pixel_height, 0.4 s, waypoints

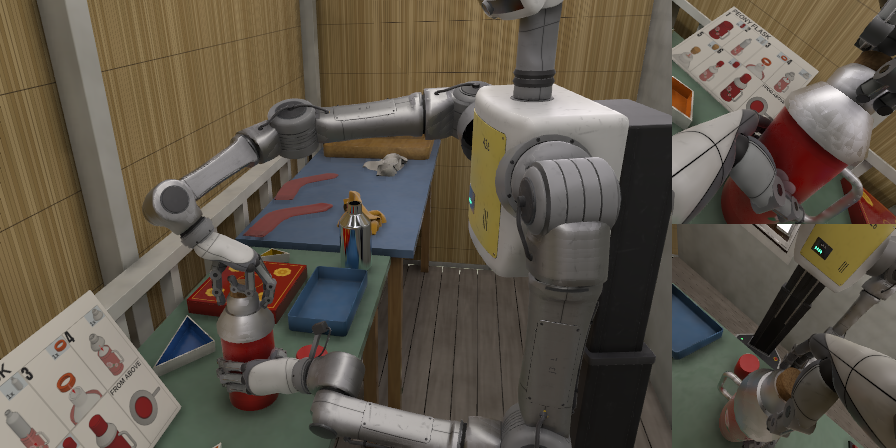R -203 541 917, -1 100 2, 100 1 -10, 68, tips 12 9 134, 25 93 136, 7 93 136, -11 44 71. L -203 682 918, -42 31 85, 90 0 44, 98, tips 10 5 133, 26 -110 133, 8 -109 136, -10 -109 132. Base. Camera 773, -2 39 92, 100 4 0

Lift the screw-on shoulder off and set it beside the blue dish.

R243296233498562499499t500500500i500500500m500500500r500500501 L249356092500500500485t488471500i500507501m499515501r500509502 B500500500
